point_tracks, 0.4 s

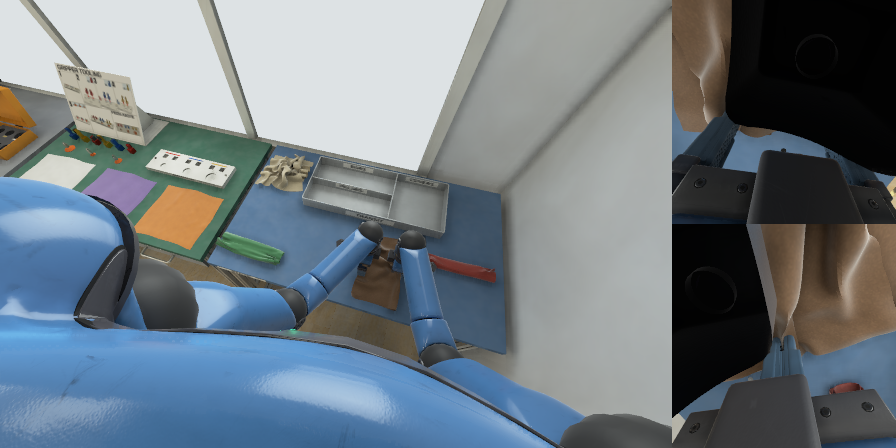R 221 160 925, 2 47 88, 29 -85 44, 2. L 106 134 938, 3 47 88, -29 85 -45, 94. Base. Camera 896, 0 -51 -86
0: (402.8, 255.2, 0.819)
1: (395.0, 269.8, 0.920)
2: (396.2, 264.1, 0.930)
10: (366.3, 246.6, 0.833)
11: (359.9, 273.7, 0.913)
12: (367.2, 245.6, 0.964)
base: (0.000, 0.000, 0.000)

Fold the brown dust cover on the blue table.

0: (402.8, 255.6, 0.820)
1: (395.1, 269.9, 0.921)
2: (396.1, 264.8, 0.930)
10: (366.7, 245.4, 0.824)
11: (360.2, 272.8, 0.904)
12: (367.6, 244.4, 0.955)
